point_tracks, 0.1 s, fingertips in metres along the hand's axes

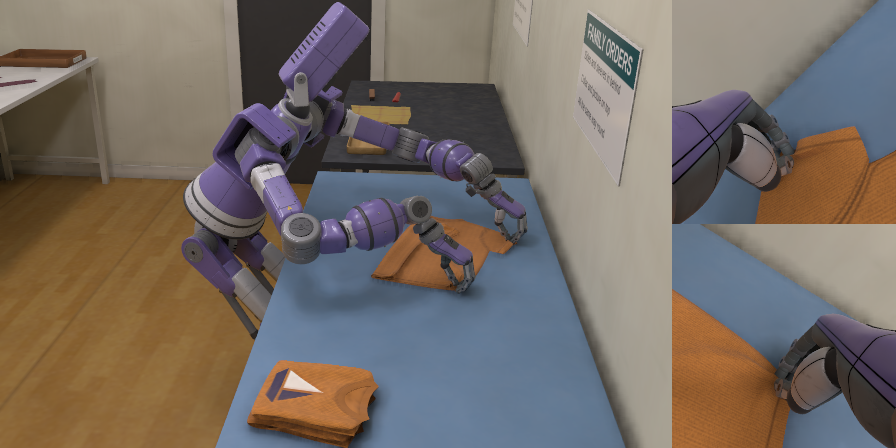R 303 150 1829, 4 91 41, 93 11 -35, 0, tips 17 46 119, 21 59 124, 4 58 123, -13 59 122. L 491 41 2062, 4 91 40, -93 -11 34, 0, tips 16 -46 119, 21 -58 124, 4 -54 121, -12 -58 122. Base. Camera 1720, 0 -91 -42
0: (456.6, 239.5, 1.781)
1: (451.5, 281.9, 1.833)
2: (459.3, 283.1, 1.826)
3 thumb: (0.017, 0.046, 0.119)
4 index: (0.021, 0.059, 0.124)
5 middle: (0.004, 0.058, 0.123)
6 ring: (-0.013, 0.059, 0.122)
10: (510.6, 198.4, 2.013)
11: (504.5, 237.2, 2.065)
12: (511.7, 238.0, 2.058)
13 thumb: (0.016, -0.046, 0.119)
14 index: (0.021, -0.058, 0.124)
15 middle: (0.004, -0.054, 0.121)
16 ring: (-0.012, -0.058, 0.122)
base: (0.000, 0.000, 0.000)

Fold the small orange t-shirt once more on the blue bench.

0: (455.7, 240.8, 1.783)
1: (450.3, 283.1, 1.836)
2: (458.1, 284.3, 1.829)
3 thumb: (0.018, 0.055, 0.116)
4 index: (0.021, 0.048, 0.121)
5 middle: (0.004, 0.054, 0.122)
6 ring: (-0.013, 0.056, 0.122)
10: (510.1, 199.7, 2.015)
11: (503.8, 238.3, 2.067)
12: (511.0, 239.2, 2.061)
13 thumb: (0.017, -0.057, 0.115)
14 index: (0.020, -0.046, 0.120)
15 middle: (0.004, -0.053, 0.122)
16 ring: (-0.012, -0.056, 0.122)
